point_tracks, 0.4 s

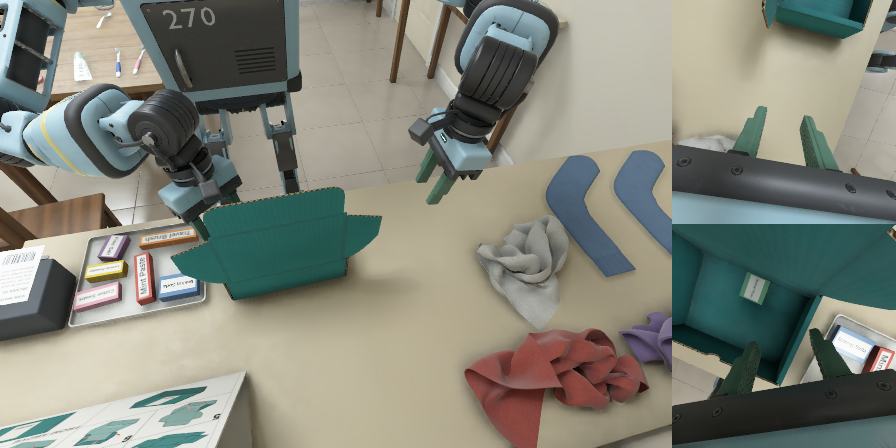R -194 12 607, 18 71 68, -64 61 -47, 58. L 160 -64 592, -19 60 78, -23 -80 56, 40. Base. Camera 627, 2 -59 -80
0: (194.3, 174.6, 0.526)
1: (242.4, 216.3, 0.626)
2: (207.7, 243.6, 0.589)
10: (461.2, 129.5, 0.499)
11: (421.3, 173.5, 0.609)
12: (434.6, 199.2, 0.575)
base: (0.000, 0.000, 0.000)

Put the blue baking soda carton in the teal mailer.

0: (148.0, 182.2, 0.514)
1: (202.0, 214.5, 0.625)
2: (179.8, 249.5, 0.580)
10: (461.1, 129.5, 0.499)
11: (421.3, 173.5, 0.609)
12: (434.6, 199.2, 0.575)
